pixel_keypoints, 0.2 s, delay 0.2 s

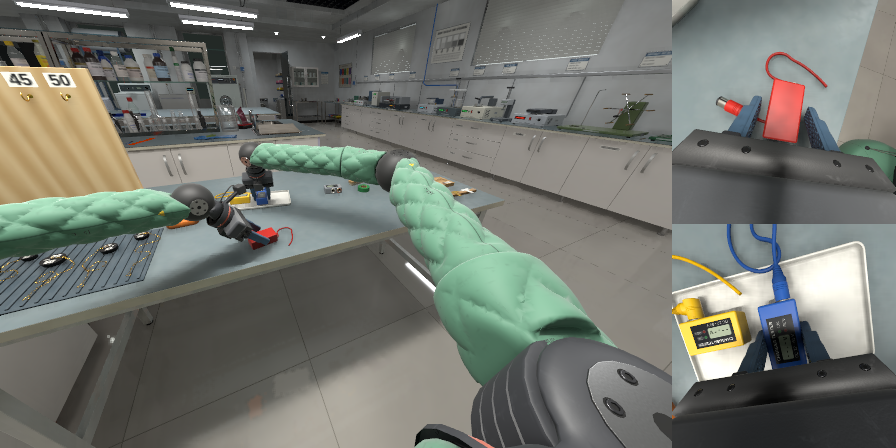R -312 -114 946, -9 61 79, 97 -13 22, 45. L -232 31 685, 49 39 78, 59 51 -63, 61. Camera 420, 1 -86 -52

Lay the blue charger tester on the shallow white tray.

R421427502420462504433459501 L391495509430529509420508508
